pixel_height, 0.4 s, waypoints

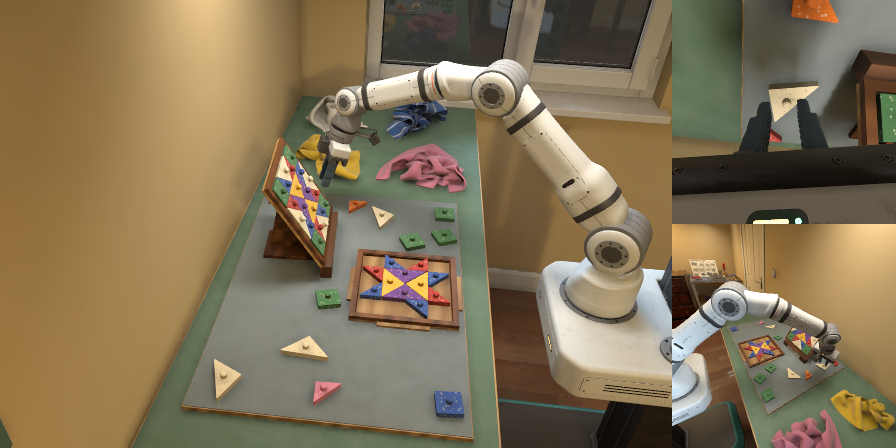R -15 835 1373, -30 95 -5, 16 0 -99, 26. Base. Camera 925, 1 58 81, 100 -2 0

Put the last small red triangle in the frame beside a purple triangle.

R289174085500525512500
